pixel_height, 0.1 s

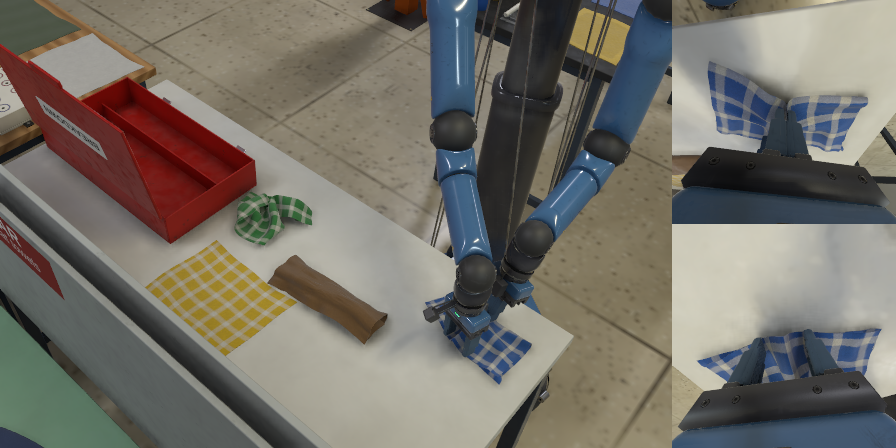R 304 1289 892, 0 100 0, -53 0 85, 55. L 377 1271 949, -25 96 -16, 53 0 -85, 3. Base. Camera 1305, 2 72 69, 100 -3 0

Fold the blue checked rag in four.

R458339014500500500500 L489313034500500500497 B500500500
